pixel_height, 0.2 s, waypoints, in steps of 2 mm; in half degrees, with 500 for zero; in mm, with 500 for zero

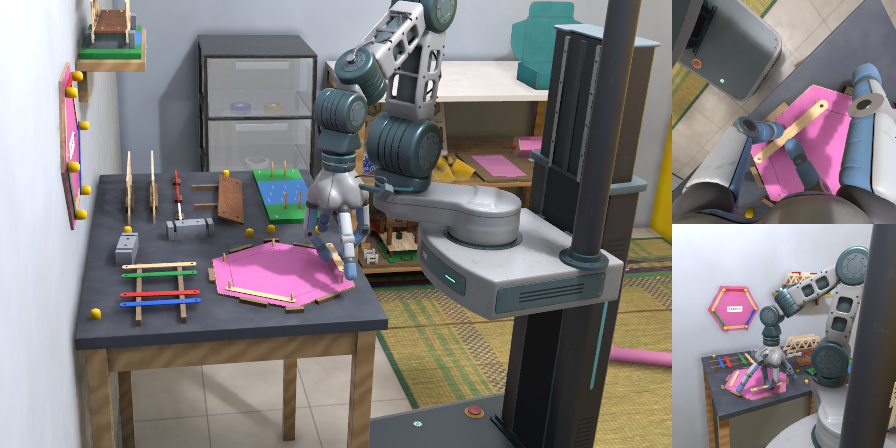R 26 625 1403, 1 100 -3, -97 0 -22, 10, tips 0 -14 157, 112 0 147, 0 15 158, -112 0 147. Camera 1442, 2 38 93, 100 -4 0

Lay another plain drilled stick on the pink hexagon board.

R335253407501500500490t500503498i500500500m500495497r500500500
